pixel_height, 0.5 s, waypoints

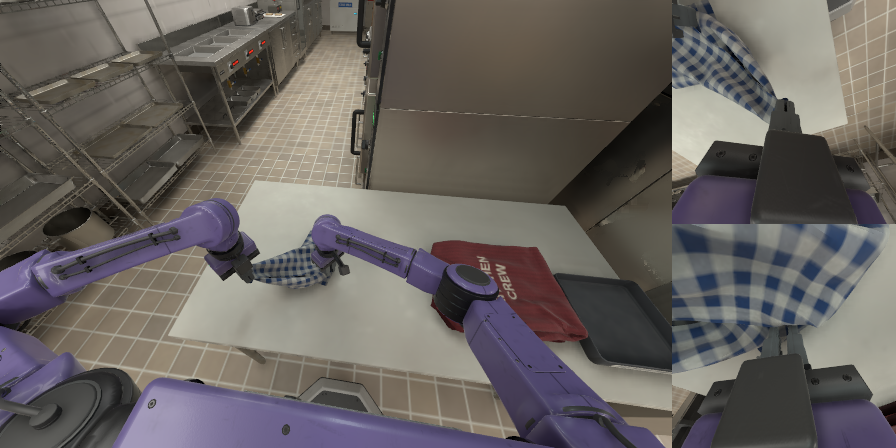R -25 676 369, -1 100 0, 73 1 68, 13. L -226 519 266, 1 100 0, -67 1 -74, 2. Base. Head 8 50. Camera 691, 0 76 64, 100 0 0

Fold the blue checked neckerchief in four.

R328269013500500500494 L246274172500500500498 B500500500
